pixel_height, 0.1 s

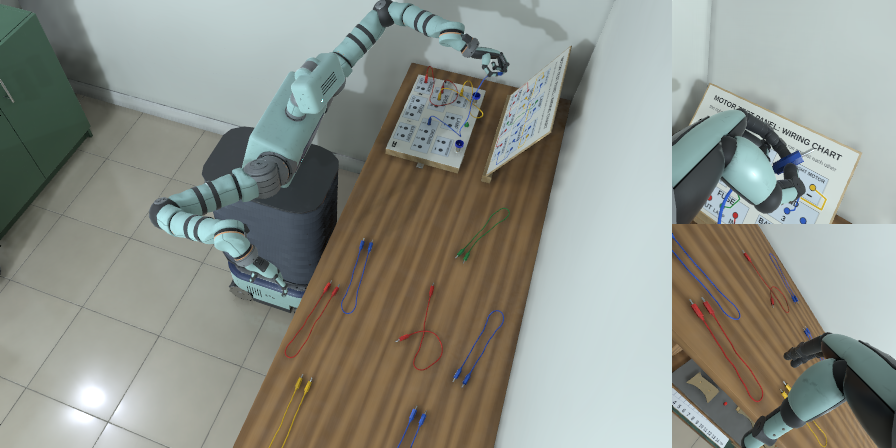R -201 1429 796, -6 99 -13, 93 1 -36, 81, tips 13 -10 103, 18 89 104, 3 90 105. L 502 1262 1447, 33 47 -82, -93 0 -38, 3, tips 15 -26 90, 17 -45 92, 5 -38 52. Base. Camera 1621, -1 82 57, 100 1 0

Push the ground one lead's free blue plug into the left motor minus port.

R267285192 L499073359500500500497t501491496i502512492m500500501
